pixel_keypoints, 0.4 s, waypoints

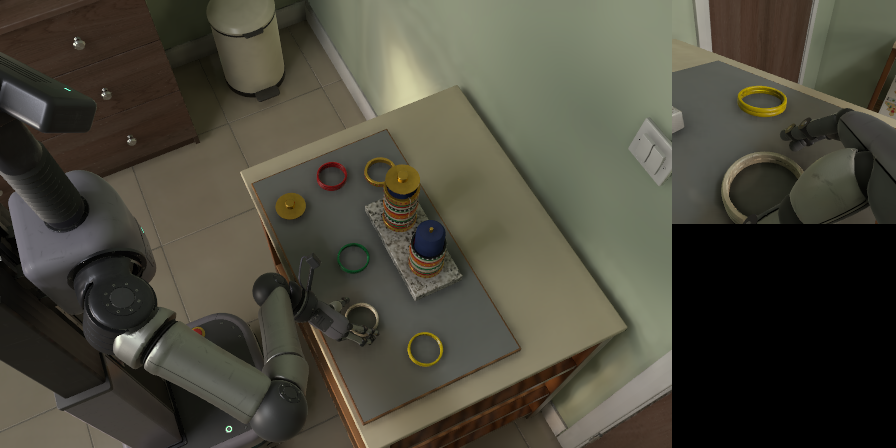R 47 190 1352, 61 4 79, 57 68 -47, 81, tips 13 -8 104, 20 86 105, 5 87 105, -8 33 55. Base. Camera 2117, -5 -47 -88

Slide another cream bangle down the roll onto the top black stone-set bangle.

R487645504509611504537666504t500500500i500500500m500500500r500500500 B500500500
